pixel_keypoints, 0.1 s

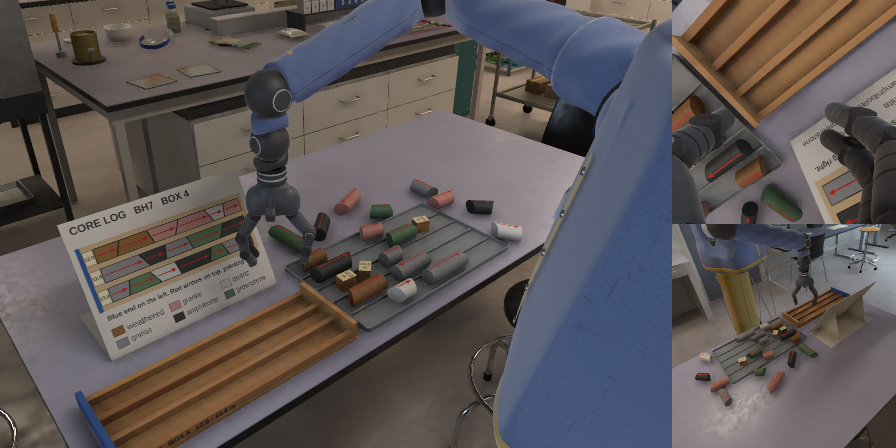R -129 66 1239, -1 86 51, -100 -3 3, 88, tips 0 -61 177, 15 50 178, -15 50 178. Base. Camera 857, 0 -86 -51

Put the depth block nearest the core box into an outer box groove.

R455471541476546531438535546t500509500i500488500m500488500 B500500500
